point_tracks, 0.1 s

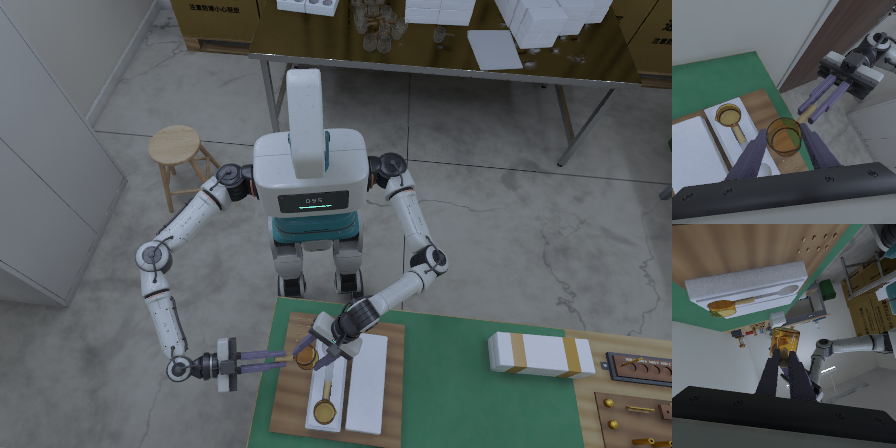R -148 366 1108, 97 -2 23, -5 -99 10, 16. L -77 362 1105, -54 58 60, -79 -60 -12, 60. Base. Camera 1359, 0 -51 -86
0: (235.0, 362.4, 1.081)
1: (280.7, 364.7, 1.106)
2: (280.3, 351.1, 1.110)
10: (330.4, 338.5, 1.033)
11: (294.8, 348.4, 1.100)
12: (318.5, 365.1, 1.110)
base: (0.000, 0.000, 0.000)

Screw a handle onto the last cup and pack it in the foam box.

0: (234.6, 362.5, 1.080)
1: (280.0, 362.5, 1.113)
2: (280.2, 353.4, 1.103)
10: (330.9, 338.6, 1.032)
11: (297.0, 349.6, 1.100)
12: (316.9, 363.8, 1.109)
